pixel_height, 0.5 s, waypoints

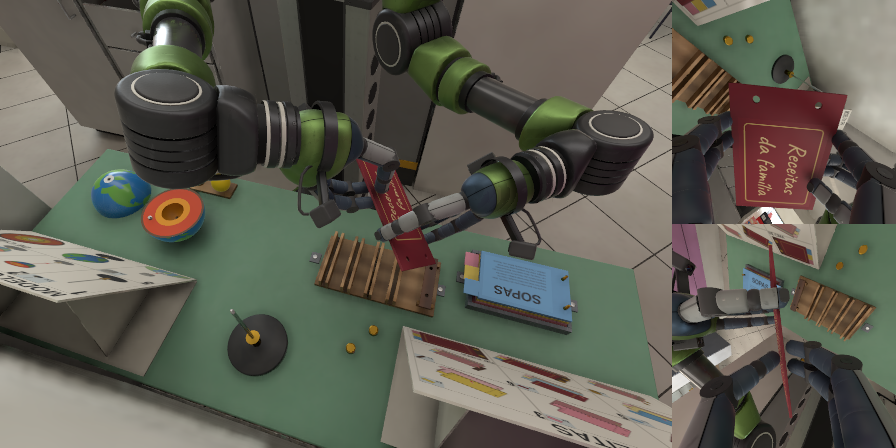R 39 338 274, 53 82 20, -82 56 -9, 6, tips 0 -13 144, 12 10 145, -12 10 146. L 91 387 242, -76 65 -6, -57 -70 -44, 104, tips 0 61 146, 12 -60 147, -12 -60 147. Base. Camera 653, -1 83 55, 100 1 0

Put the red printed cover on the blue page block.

R366188322500500500510t500496501i500506501m500506501 L408230266500500500485t500474501i500522501m500522501 B500500500
